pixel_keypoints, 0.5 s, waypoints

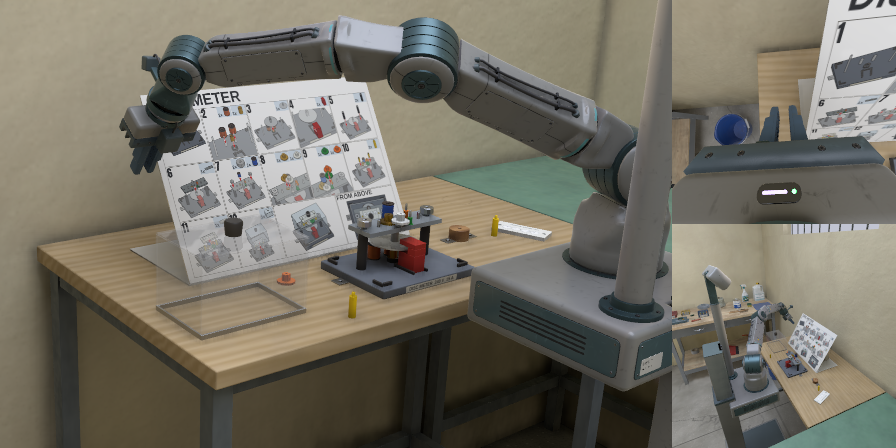R -314 -97 1640, -41 62 67, 77 -16 62, 13. Base. Camera 631, 5 -95 -31

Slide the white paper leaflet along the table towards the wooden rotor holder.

R332360525303435524320431524 B500500500
